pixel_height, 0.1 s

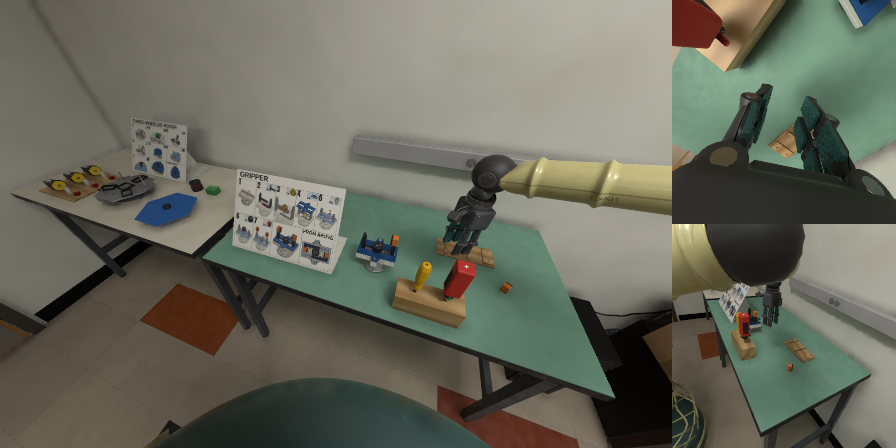R 361 486 464, 0 100 1, -12 -1 99, 40. Base. Camera 658, 0 66 75, 100 0 0

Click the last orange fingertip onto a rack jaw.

R472251149499484499500 B500500500
